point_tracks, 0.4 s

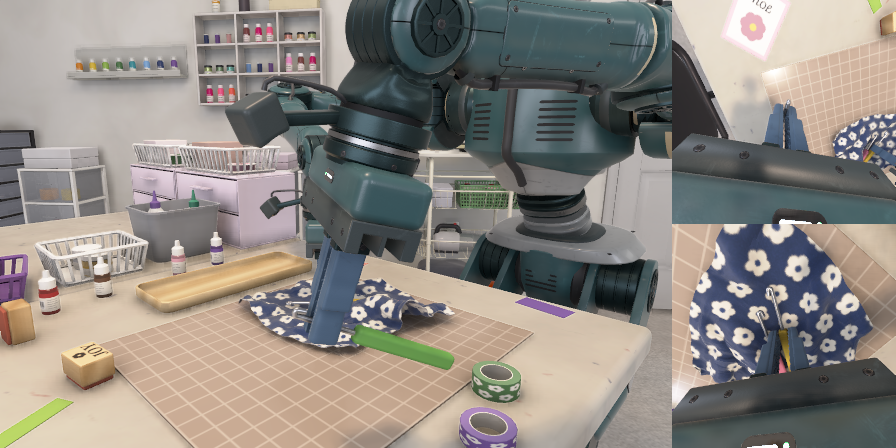R -16 108 687, 1 98 20, 3 -20 98, 13. L -9 72 331, -26 94 23, -29 -30 91, 5. Base. Camera 271, -1 -98 -21
0: (323.5, 216.3, 0.663)
1: (323.9, 297.5, 0.671)
2: (325.0, 289.9, 0.703)
10: (366.8, 162.4, 0.303)
11: (317.9, 312.7, 0.342)
12: (326.8, 329.5, 0.319)
base: (0.000, 0.000, 0.000)

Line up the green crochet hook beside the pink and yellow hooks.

0: (325.8, 216.8, 0.664)
1: (326.3, 297.1, 0.675)
2: (327.2, 290.3, 0.703)
10: (366.3, 162.6, 0.302)
11: (318.4, 314.4, 0.340)
12: (325.6, 328.1, 0.321)
